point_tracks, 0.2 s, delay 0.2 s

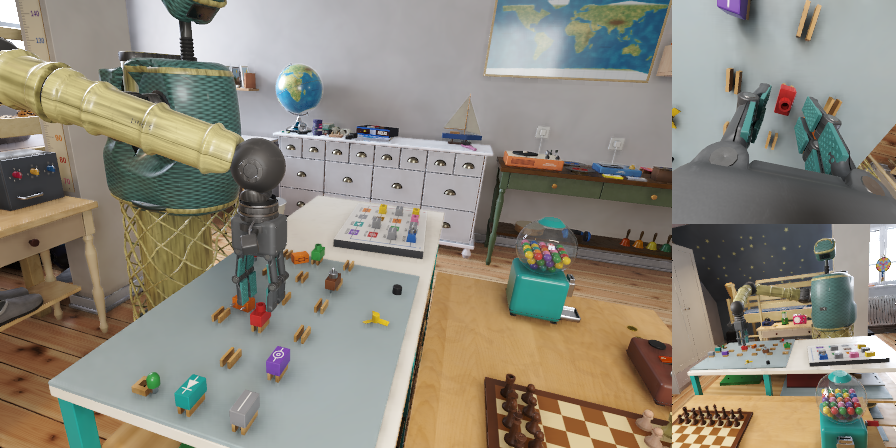R -134 124 701, -4 94 34, -95 -15 28, 44. Base. Camera 441, 5 -94 -34
0: (258.7, 229.6, 0.661)
1: (276.3, 295.8, 0.692)
2: (244.4, 288.8, 0.710)
base: (0.000, 0.000, 0.000)

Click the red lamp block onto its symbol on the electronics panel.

0: (257.9, 246.0, 0.670)
1: (275.5, 310.6, 0.702)
2: (243.8, 303.5, 0.719)
